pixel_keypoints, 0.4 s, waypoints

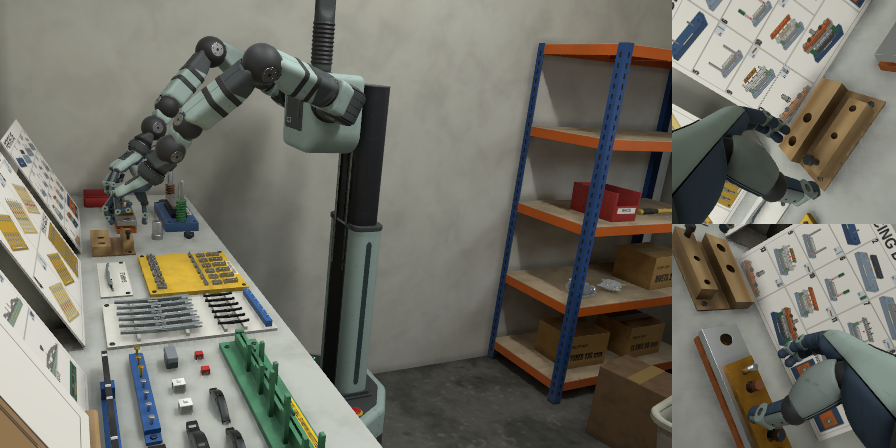R -588 -87 1590, -9 96 26, -67 13 -73, 60, tips 13 3 105, 20 76 106, 5 75 106, -8 34 55. L -499 -10 1378, -8 96 26, 97 2 23, 60, tips 13 -3 104, 20 -76 105, 5 -76 105, -8 -34 55. Base. Camera 470, 8 -96 -26

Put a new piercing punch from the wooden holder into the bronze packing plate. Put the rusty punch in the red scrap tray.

R289403504298465498280468510t500514500i500486500m500489500r500500500 L293434506304507503282507508t500485500i500514500m500514500r500500499 B500500500
